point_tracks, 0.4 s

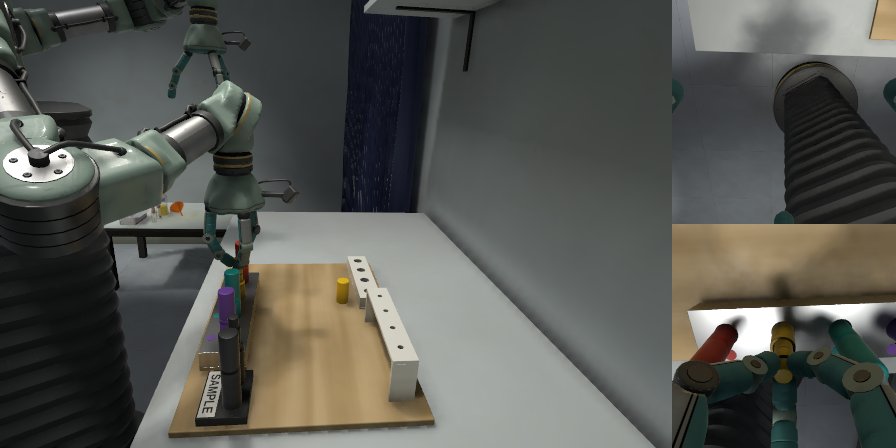R -167 59 683, -5 94 33, -45 28 -85, 6, tips 0 -11 145, 9 5 145, -9 6 145. L -304 -309 964, -4 94 33, 61 28 -74, 142, tips 0 82 147, 71 -41 147, -71 -41 147. Base. Camera 400, 4 -94 -33
0: (233.3, 188.9, 0.643)
1: (240.9, 255.4, 0.694)
2: (230.8, 260.8, 0.672)
3: (0.000, -0.011, 0.145)
4: (0.009, 0.005, 0.145)
5: (-0.009, 0.006, 0.145)
10: (203.8, 38.1, 0.924)
11: (220.8, 95.0, 0.904)
12: (195.1, 91.7, 1.024)
13: (0.000, 0.082, 0.147)
14: (0.071, -0.041, 0.147)
15: (-0.071, -0.041, 0.147)
base: (0.000, 0.000, 0.000)

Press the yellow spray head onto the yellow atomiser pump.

0: (233.9, 191.6, 0.644)
1: (242.6, 256.9, 0.698)
2: (229.2, 264.1, 0.669)
3: (0.000, 0.009, 0.133)
4: (-0.017, -0.010, 0.125)
5: (0.016, -0.009, 0.125)
10: (204.6, 38.3, 0.925)
11: (221.4, 95.2, 0.904)
12: (195.7, 91.9, 1.024)
